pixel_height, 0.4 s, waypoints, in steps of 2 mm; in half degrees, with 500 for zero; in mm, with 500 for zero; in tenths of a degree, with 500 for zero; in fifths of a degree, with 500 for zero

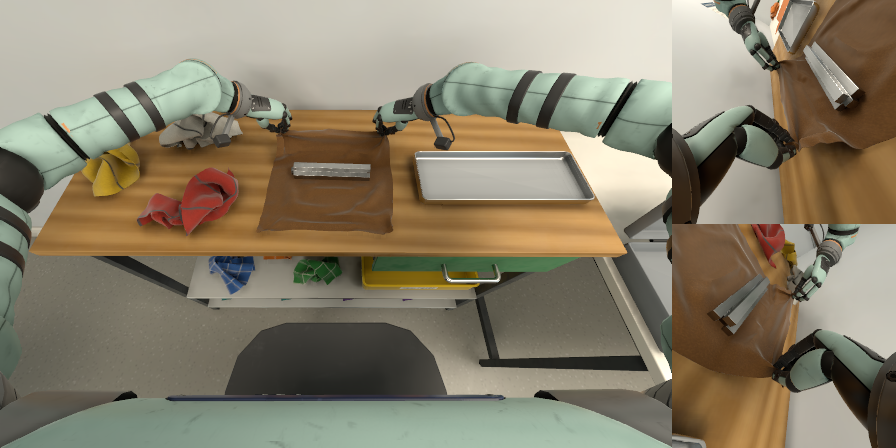R 117 441 479, -3 94 34, -97 -11 23, 0, tips 13 36 103, 17 47 106, 3 44 104. L -134 440 486, 1 94 34, -96 11 -27, 0, tips 14 -36 102, 18 -48 105, 4 -44 103. Base. Head 0 55. Camera 1354, 0 88 47, 100 0 0

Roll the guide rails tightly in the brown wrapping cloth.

R388133465518494498500t502511495i500490496m500498499 L276131465519506502500t501490496i500509497m500500500 B500500500 E499500
